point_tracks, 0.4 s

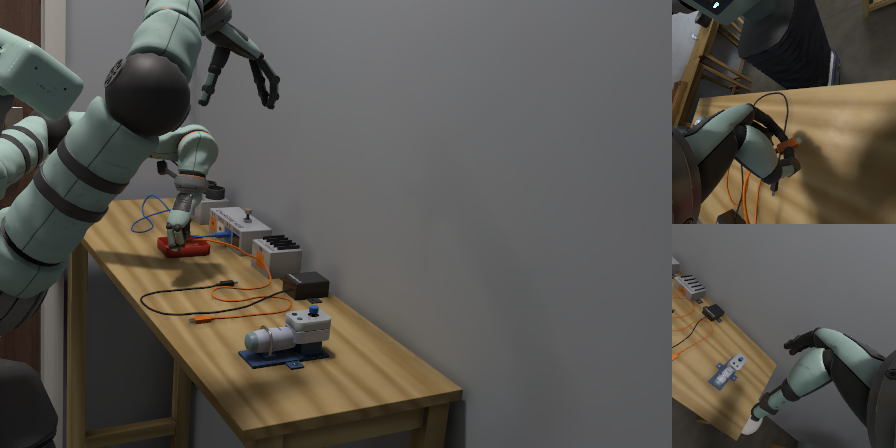R -144 -180 1268, -9 96 27, 87 -5 49, 81, tips 13 -10 103, 18 89 104, 3 90 105. L -306 48 1730, 0 85 53, 20 -52 83, 4, tips 15 -26 90, 15 -48 92, 6 -38 53. Base. Camera 614, 9 -96 -27
0: (240.9, 14.5, 1.236)
1: (203.0, 98.3, 1.243)
2: (267.2, 99.5, 1.292)
3: (0.013, -0.010, 0.103)
4: (0.018, 0.089, 0.104)
5: (0.003, 0.090, 0.105)
10: (174.5, 194.9, 1.666)
11: (182.5, 243.9, 1.739)
12: (178.4, 250.5, 1.720)
13: (0.015, -0.026, 0.090)
14: (0.015, -0.048, 0.092)
15: (0.006, -0.038, 0.053)
base: (0.000, 0.000, 0.000)

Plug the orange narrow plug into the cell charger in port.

0: (240.9, 14.5, 1.236)
1: (203.0, 98.4, 1.244)
2: (267.3, 99.5, 1.292)
10: (165.7, 197.0, 1.671)
11: (198.4, 237.3, 1.747)
12: (191.2, 243.9, 1.740)
13: (0.015, -0.031, 0.088)
14: (0.017, -0.041, 0.088)
15: (0.006, -0.037, 0.053)
